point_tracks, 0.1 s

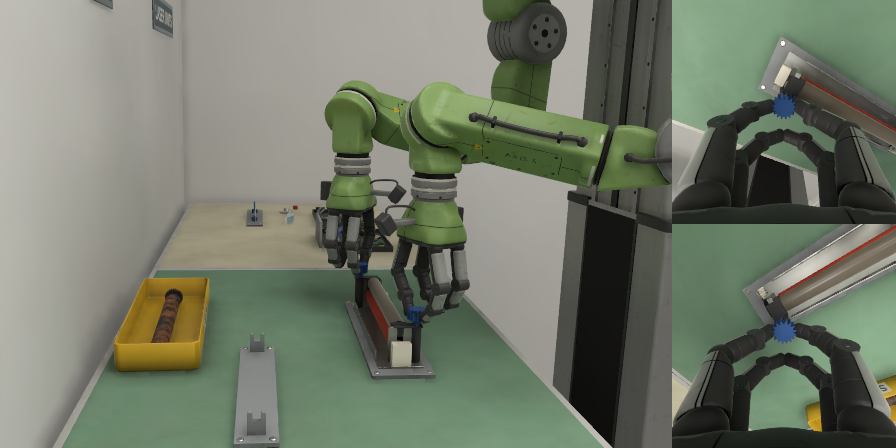R 23 65 1206, -2 98 19, -36 17 -92, 17, tips 18 -16 146, 18 17 147, -18 5 142, -18 -5 142. L 124 113 978, -2 98 20, -54 -18 83, 17, tips 19 16 146, 18 -17 146, -18 -5 142, -18 5 142. Base. Camera 377, 2 -98 -19
0: (350.8, 190.9, 1.183)
1: (352.6, 259.9, 1.223)
2: (345.0, 264.8, 1.189)
3: (0.018, -0.016, 0.146)
4: (0.018, 0.017, 0.147)
5: (-0.018, 0.005, 0.142)
6: (-0.018, -0.005, 0.142)
10: (431.3, 219.2, 0.954)
11: (418.6, 302.9, 0.993)
12: (436.1, 310.3, 0.963)
13: (0.019, 0.016, 0.146)
14: (0.018, -0.017, 0.146)
15: (-0.018, -0.005, 0.142)
16: (-0.018, 0.005, 0.142)
base: (0.000, 0.000, 0.000)

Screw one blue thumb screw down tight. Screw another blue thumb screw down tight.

0: (351.7, 190.1, 1.186)
1: (353.3, 260.2, 1.218)
2: (346.2, 262.6, 1.200)
3: (0.019, 0.012, 0.132)
4: (0.018, -0.022, 0.123)
5: (-0.018, -0.020, 0.126)
6: (-0.018, 0.021, 0.126)
10: (433.3, 219.2, 0.950)
11: (424.9, 304.8, 0.983)
12: (432.2, 309.5, 0.963)
13: (0.018, -0.012, 0.131)
14: (0.019, 0.022, 0.123)
15: (-0.018, 0.020, 0.127)
16: (-0.018, -0.020, 0.126)
